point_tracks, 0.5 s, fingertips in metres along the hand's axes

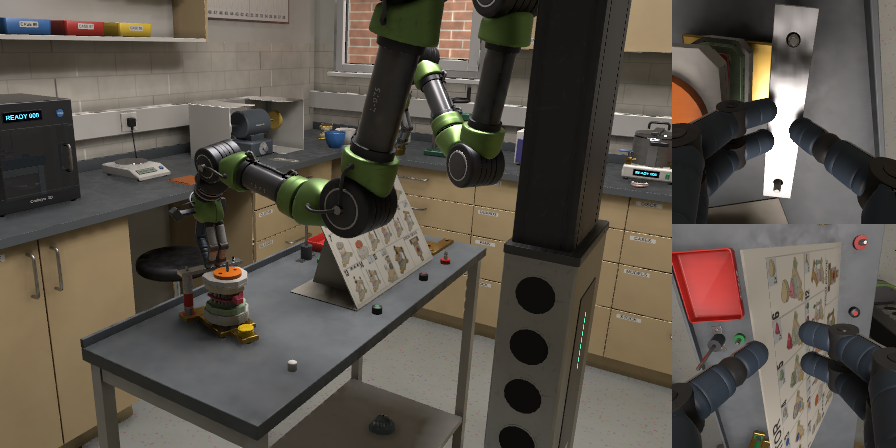R 148 -222 1626, -2 96 29, 85 17 -49, 20, tips 0 -19 145, 12 18 147, -12 18 147. L -273 77 1308, 1 97 25, -61 -20 77, 8, tips 0 12 143, 12 -13 145, -12 -13 145. Base. Camera 590, 2 -96 -29
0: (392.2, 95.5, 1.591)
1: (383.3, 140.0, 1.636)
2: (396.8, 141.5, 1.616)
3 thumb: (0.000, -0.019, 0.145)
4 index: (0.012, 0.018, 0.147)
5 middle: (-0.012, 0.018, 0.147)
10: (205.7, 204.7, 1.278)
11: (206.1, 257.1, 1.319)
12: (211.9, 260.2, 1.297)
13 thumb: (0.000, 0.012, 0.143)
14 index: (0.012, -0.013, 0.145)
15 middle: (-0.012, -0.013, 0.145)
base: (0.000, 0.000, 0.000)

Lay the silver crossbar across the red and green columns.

0: (392.2, 95.5, 1.591)
1: (383.3, 139.9, 1.636)
2: (396.7, 141.5, 1.616)
4 index: (0.012, 0.018, 0.146)
10: (210.9, 193.6, 1.257)
11: (209.2, 244.9, 1.311)
12: (217.3, 251.5, 1.270)
13 thumb: (0.000, 0.024, 0.146)
14 index: (0.012, -0.023, 0.147)
15 middle: (-0.012, -0.022, 0.147)
